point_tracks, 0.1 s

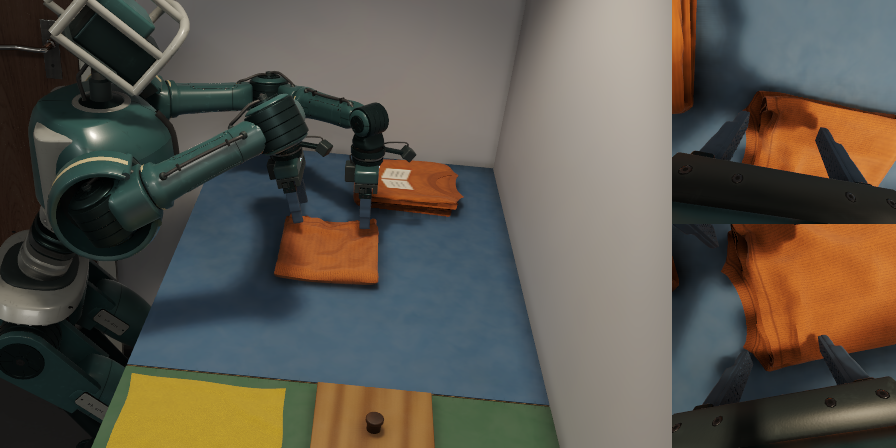R -76 -36 1700, 19 87 46, -7 48 -88, 80. L 62 -24 1698, -2 87 48, -7 48 -87, 81. Base. Camera 1708, 8 -85 -51
0: (286.6, 154.4, 1.645)
1: (301.3, 195.4, 1.744)
2: (296.2, 217.2, 1.656)
10: (366.6, 159.9, 1.640)
11: (363.6, 223.4, 1.654)
12: (365.4, 200.9, 1.742)
base: (0.000, 0.000, 0.000)

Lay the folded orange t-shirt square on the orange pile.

0: (285.5, 155.3, 1.630)
1: (300.6, 196.5, 1.727)
2: (295.7, 217.8, 1.646)
10: (366.5, 160.3, 1.624)
11: (363.8, 223.4, 1.644)
12: (365.3, 201.8, 1.724)
